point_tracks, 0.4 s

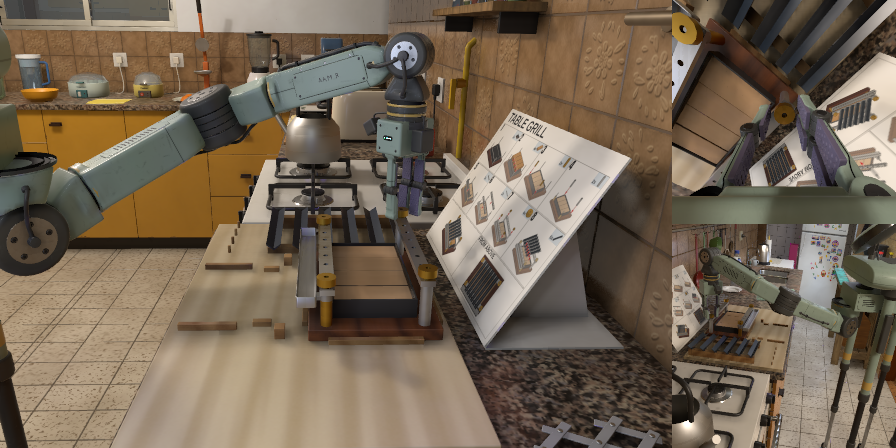R 111 -31 935, -1 94 34, 73 -22 65, 33. Base. Camera 401, 1 -94 -34
0: (404.2, 134.4, 0.895)
1: (389.7, 207.7, 0.918)
2: (410.2, 201.5, 0.952)
base: (0.000, 0.000, 0.000)

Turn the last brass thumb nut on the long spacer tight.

0: (404.1, 134.5, 0.895)
1: (405.0, 209.5, 0.910)
2: (395.7, 200.1, 0.960)
